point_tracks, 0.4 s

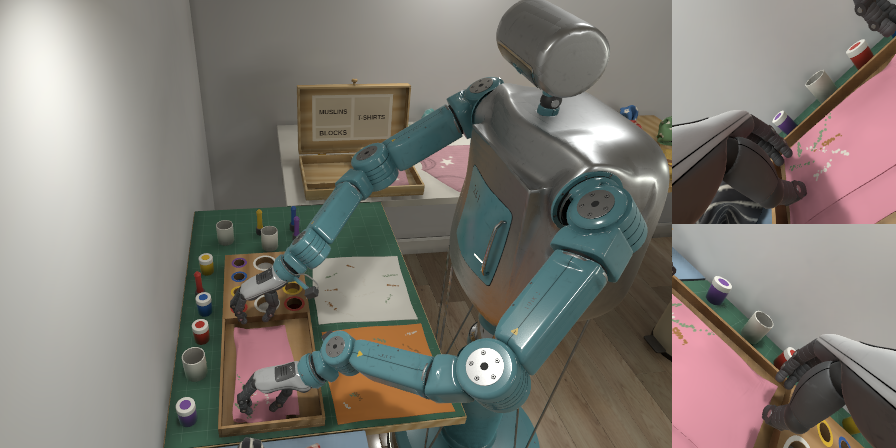R -187 215 1160, -16 81 57, -97 -4 -22, 34, tips 15 23 124, 21 71 125, 4 72 125. L -150 364 1015, -34 79 52, 93 19 32, 34, tips 15 -22 125, 21 -71 126, 4 -71 126. Base. Camera 1696, 4 -81 -59
0: (257.8, 277.3, 1.092)
1: (265.6, 316.3, 1.166)
2: (242.0, 316.3, 1.154)
3: (0.015, 0.023, 0.124)
4: (0.021, 0.071, 0.125)
5: (0.004, 0.072, 0.125)
10: (277.3, 365.9, 0.953)
11: (273.5, 405.1, 1.023)
12: (247.4, 403.0, 1.006)
13: (0.015, -0.022, 0.125)
14: (0.021, -0.071, 0.126)
15: (0.004, -0.071, 0.126)
base: (0.000, 0.000, 0.000)

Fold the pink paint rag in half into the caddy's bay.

0: (257.8, 277.3, 1.092)
1: (265.7, 316.3, 1.166)
2: (242.0, 316.3, 1.154)
3: (0.015, 0.022, 0.124)
10: (277.4, 367.1, 0.955)
11: (273.6, 406.2, 1.025)
12: (247.5, 404.1, 1.008)
